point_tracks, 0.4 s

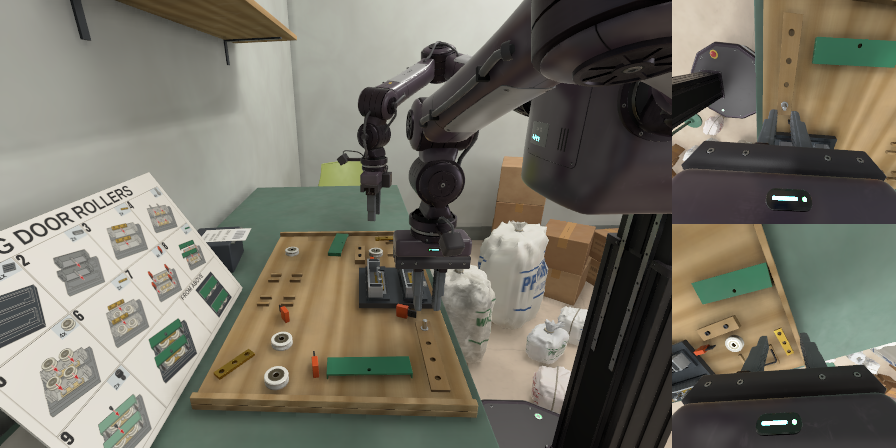R 104 -30 941, 4 93 36, 32 -36 88, 45. L 151 128 571, 4 93 36, -100 1 7, 18. Base. Camera 1221, -4 -93 -36
0: (373.0, 168.7, 0.898)
1: (370.2, 216.2, 0.913)
2: (375.6, 208.3, 0.970)
10: (430.5, 233.9, 0.528)
11: (414.1, 300.5, 0.573)
12: (437.7, 300.6, 0.570)
base: (0.000, 0.000, 0.000)

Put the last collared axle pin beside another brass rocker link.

0: (372.8, 168.8, 0.899)
1: (370.0, 216.3, 0.914)
2: (375.4, 208.5, 0.971)
10: (430.2, 243.5, 0.531)
11: (414.0, 309.1, 0.576)
12: (437.5, 309.2, 0.573)
